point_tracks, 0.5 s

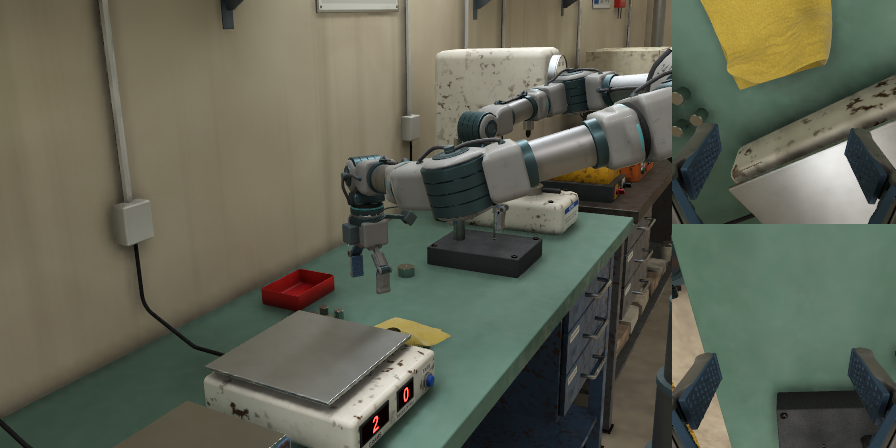R 307 7 1526, 4 96 27, -84 -11 53, 96. L 66 116 1353, 5 96 28, 43 23 -87, 94. Base. Camera 622, -4 -96 -27
0: (475.9, 172.3, 1.493)
1: (500.8, 229.2, 1.495)
2: (450.5, 223.2, 1.556)
10: (366.6, 223.6, 1.320)
11: (383.4, 292.3, 1.304)
12: (355.4, 274.3, 1.403)
base: (0.000, 0.000, 0.000)

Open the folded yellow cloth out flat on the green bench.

0: (475.9, 172.3, 1.493)
1: (500.8, 229.2, 1.495)
2: (450.6, 223.2, 1.556)
10: (356.5, 236.5, 1.353)
11: (362.5, 305.2, 1.332)
12: (354.6, 283.7, 1.442)
